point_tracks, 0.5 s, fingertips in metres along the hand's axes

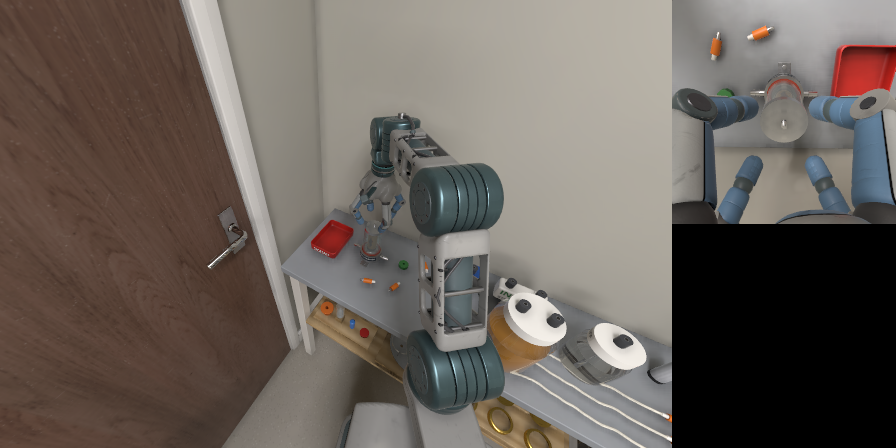R 117 -21 787, 0 71 71, -24 -69 68, 72, tips 0 -46 157, 45 0 157, 0 45 157, -45 0 157. Base. Camera 723, 0 -70 -71
0: (379.8, 182.7, 0.702)
1: (380.6, 226.7, 0.756)
2: (369.7, 205.7, 0.819)
3 thumb: (0.000, -0.046, 0.157)
4 index: (0.045, 0.000, 0.157)
5 middle: (0.000, 0.045, 0.157)
6 ring: (-0.045, 0.000, 0.157)
base: (0.000, 0.000, 0.000)

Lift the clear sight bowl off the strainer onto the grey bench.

0: (378.5, 193.9, 0.728)
1: (379.3, 235.7, 0.782)
2: (368.9, 214.7, 0.845)
4 index: (0.046, 0.000, 0.157)
5 middle: (0.000, 0.046, 0.157)
6 ring: (-0.046, 0.000, 0.157)
